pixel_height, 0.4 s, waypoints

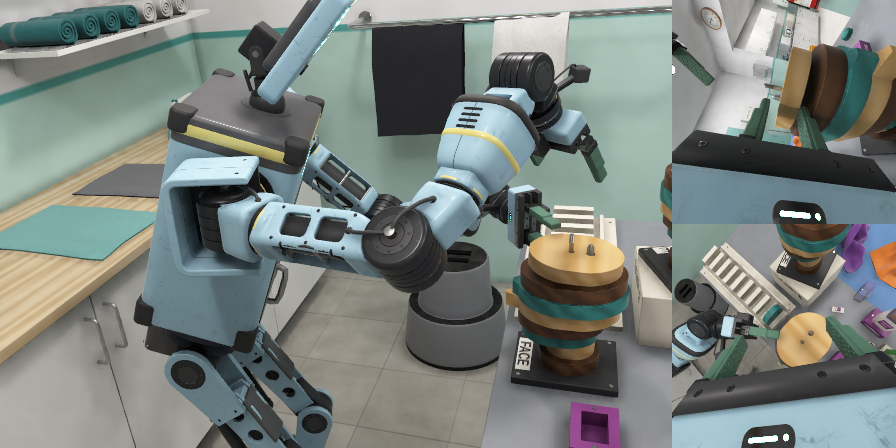R 345 388 998, 46 82 34, 58 0 -81, 110. L 339 539 1040, 26 0 -97, 0 100 0, 39. Base. Camera 765, -4 42 91, 99 10 0

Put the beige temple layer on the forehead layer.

R566164377 L545232225500500500499 B500500500
